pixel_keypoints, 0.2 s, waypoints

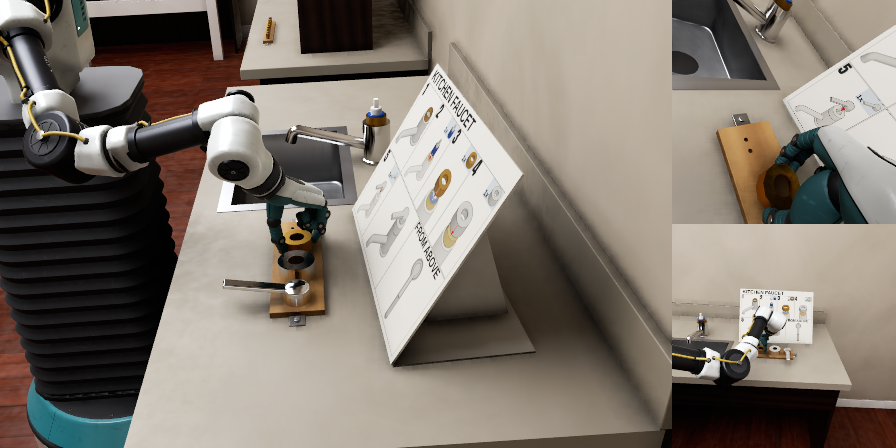R -64 25 1113, 4 86 50, 76 -35 55, 42, tips 15 18 124, 24 75 125, 6 75 125, -10 40 61, -21 40 55. Base. Camera 608, -4 -86 -50

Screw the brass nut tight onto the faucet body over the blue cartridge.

R454405489448513494471497486t502521496i499489498m500489497r500500498l500500498 B500500500
